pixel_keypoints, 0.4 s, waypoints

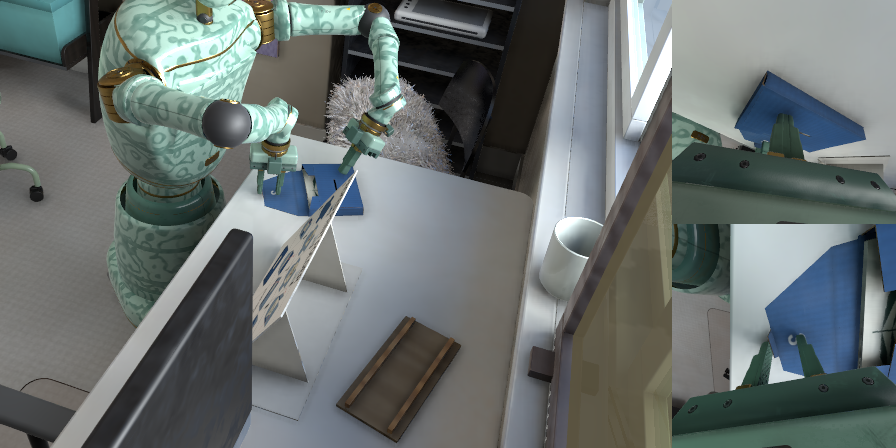R -168 -89 1691, -17 75 63, 97 4 22, 35. L 21 -143 1746, -51 79 34, 49 60 -64, 0. Base. Camera 1065, 9 -75 -65

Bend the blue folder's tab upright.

R442388501429447503447447501 L532361501509422501505415501 B500500500
